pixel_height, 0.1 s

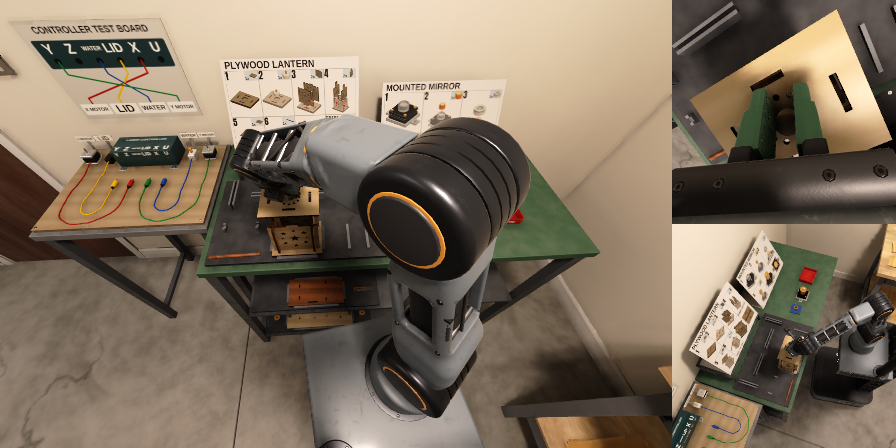R -111 455 447, 13 87 47, 96 1 -28, 18. Camera 679, 0 80 60, 100 0 0

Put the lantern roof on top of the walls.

R289189220500500500482
